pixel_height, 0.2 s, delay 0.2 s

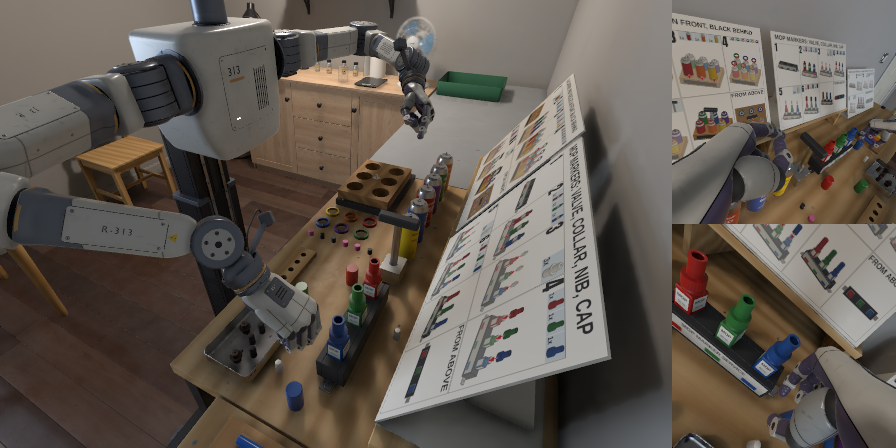R -69 502 353, 0 100 2, 93 1 -36, 12, tips 15 27 124, 15 65 125, 6 43 74, -10 40 66, -21 39 59. L 158 317 805, -56 64 -52, -68 0 74, 0, tips 33 -78 95, 28 -110 121, 5 -40 64, -9 -38 59, -22 -37 55. Base. Camera 601, 0 60 80, 100 1 0

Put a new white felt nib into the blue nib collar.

R289343080500444500501t500500501i500502501m500500501r500499500l500500500 L400131284t500500500i500500500m500500500r500500499l500500500 B500500500
